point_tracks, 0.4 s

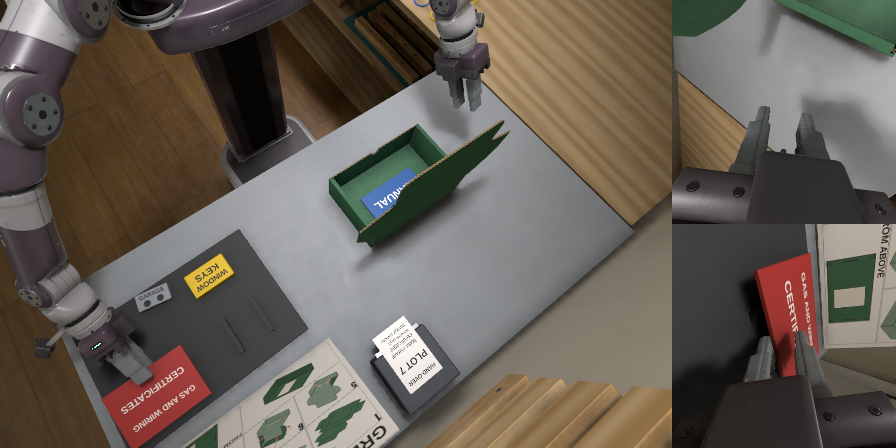R -358 269 674, 43 79 43, 42 25 -87, 23. L 287 -268 797, 36 63 69, -63 -37 68, 30. Base. Camera 1607, 3 -34 -94
0: (94.7, 325.1, 0.622)
1: (141.6, 361.9, 0.692)
2: (140.5, 375.9, 0.655)
10: (458.9, 48.2, 0.715)
11: (456.2, 99.1, 0.814)
12: (476.2, 102.4, 0.781)
base: (0.000, 0.000, 0.000)

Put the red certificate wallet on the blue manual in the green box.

0: (94.2, 325.5, 0.621)
1: (141.1, 365.4, 0.683)
2: (140.5, 373.0, 0.663)
10: (458.8, 48.1, 0.715)
11: (456.2, 99.1, 0.814)
12: (476.1, 102.4, 0.780)
